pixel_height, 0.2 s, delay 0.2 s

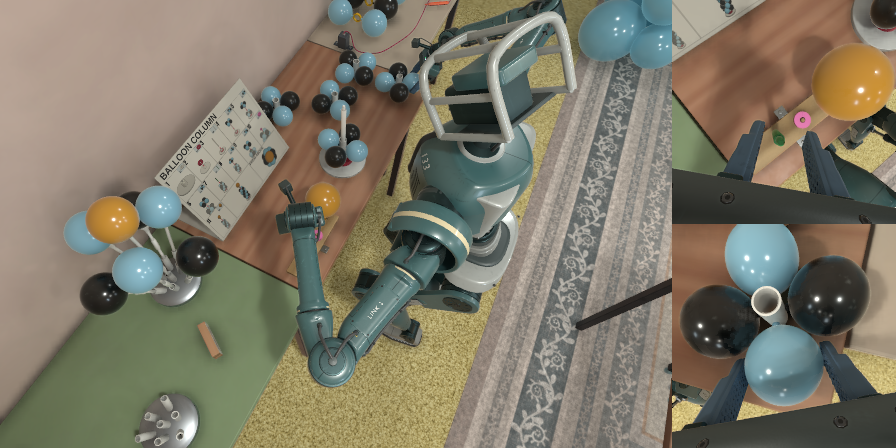R 286 1106 1155, -44 90 1, 3 0 100, 70. L -92 963 500, -9 91 41, 97 0 22, 39. Base. Camera 1144, 0 89 46, 100 0 0

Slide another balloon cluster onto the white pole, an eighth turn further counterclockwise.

R411078059500500500498 L299222181 B500500500
